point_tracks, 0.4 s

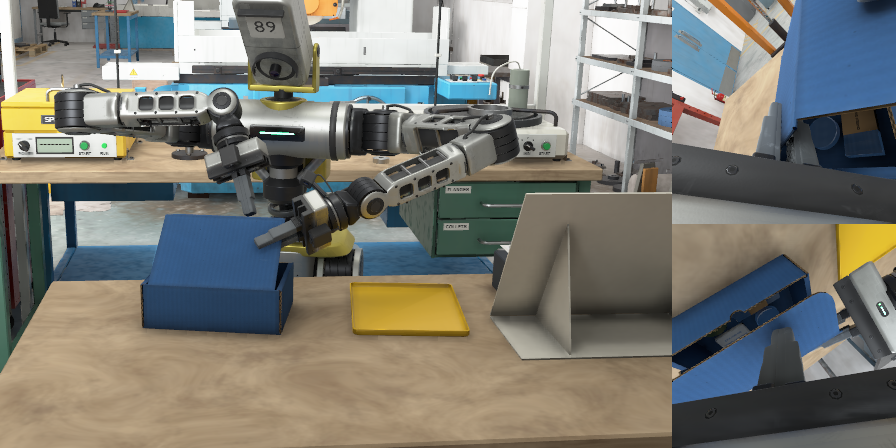R -160 -28 1679, 25 93 -27, 92 -31 -22, 0. L -127 36 1590, -88 40 -26, 6 63 77, 8. Base. Camera 1433, 2 -97 -26
0: (233.7, 148.4, 1.711)
1: (243.1, 209.4, 1.681)
2: (252.9, 205.9, 1.676)
10: (322.8, 216.4, 1.621)
11: (262.9, 248.5, 1.601)
12: (261.0, 238.7, 1.579)
base: (0.000, 0.000, 0.000)

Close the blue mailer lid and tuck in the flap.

0: (231.8, 169.3, 1.698)
1: (241.9, 231.1, 1.668)
2: (251.7, 227.6, 1.664)
10: (322.6, 215.4, 1.620)
11: (262.4, 246.4, 1.597)
12: (260.9, 237.8, 1.578)
